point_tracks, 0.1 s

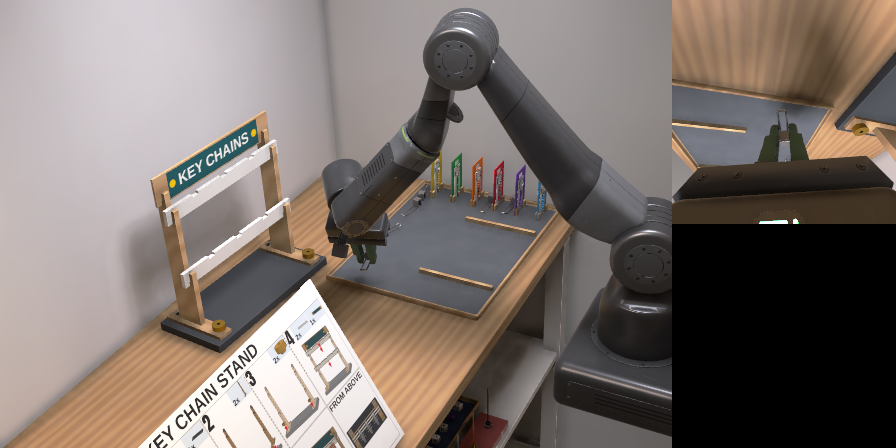R 60 63 1909, 20 59 79, -96 -5 28, 13. Base. Camera 1107, -8 -86 -51
0: (354.6, 219.0, 1.815)
1: (374.0, 256.0, 1.904)
2: (357.5, 255.0, 1.913)
base: (0.000, 0.000, 0.000)

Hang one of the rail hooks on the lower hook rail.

0: (330.0, 213.9, 1.790)
1: (340.5, 252.8, 1.883)
2: (330.1, 253.6, 1.884)
